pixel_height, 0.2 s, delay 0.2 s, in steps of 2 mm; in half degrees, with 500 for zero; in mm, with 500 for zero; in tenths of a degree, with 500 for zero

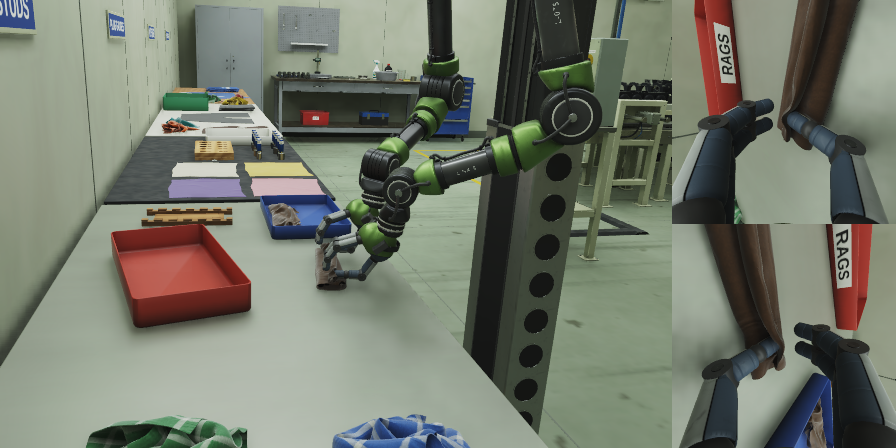R -7 461 1366, -76 62 -21, -63 -78 -2, 15, tips 0 -13 142, 12 19 147, -12 19 147. L 14 461 1199, -79 61 4, 62 78 11, 15, tips 0 12 142, 12 -20 147, -12 -20 146. Base. Camera 1316, 1 29 96, 100 -4 0

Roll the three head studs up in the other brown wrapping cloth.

R324245426500500500523t500477505i500500500 L332271426500500499522t500523506i500501500m500501500 B500500500
